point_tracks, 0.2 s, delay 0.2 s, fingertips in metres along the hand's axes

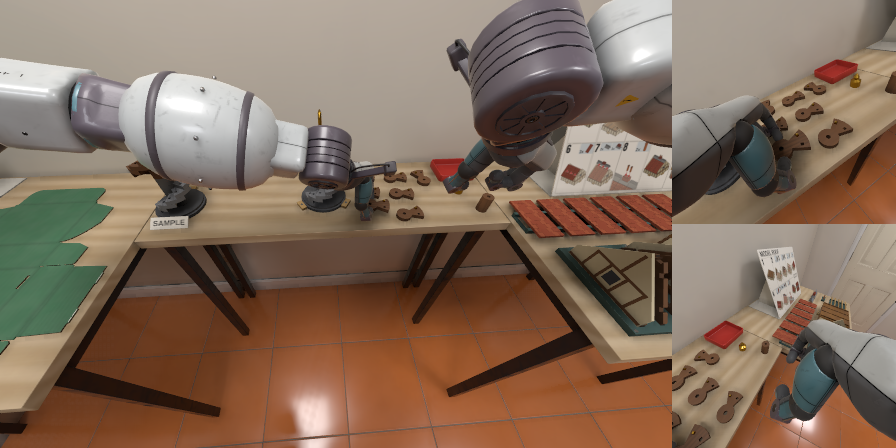R 255 -67 425, -8 42 90, 98 -12 14, 27, tips 24 25 133, 25 91 135, 9 55 93. L 86 -44 598, 29 67 68, -15 74 -66, 17, tips 24 -31 133, 25 -84 135, 9 -54 83. Base. Camera 431, 0 -68 -73
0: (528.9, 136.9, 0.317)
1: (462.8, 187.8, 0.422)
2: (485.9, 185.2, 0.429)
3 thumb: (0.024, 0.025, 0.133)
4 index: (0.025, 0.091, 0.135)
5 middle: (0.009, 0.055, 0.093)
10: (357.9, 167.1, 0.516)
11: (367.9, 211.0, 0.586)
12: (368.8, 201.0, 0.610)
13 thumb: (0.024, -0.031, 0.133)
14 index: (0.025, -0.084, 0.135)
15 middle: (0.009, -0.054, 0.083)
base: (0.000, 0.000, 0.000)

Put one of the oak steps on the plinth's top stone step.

0: (529.2, 136.8, 0.316)
1: (462.9, 187.8, 0.422)
2: (486.1, 185.2, 0.428)
5 middle: (0.009, 0.055, 0.092)
10: (361.6, 152.5, 0.490)
11: (370.2, 200.8, 0.558)
12: (373.4, 195.2, 0.571)
13 thumb: (0.025, -0.036, 0.132)
14 index: (0.026, -0.080, 0.134)
15 middle: (0.009, -0.055, 0.080)
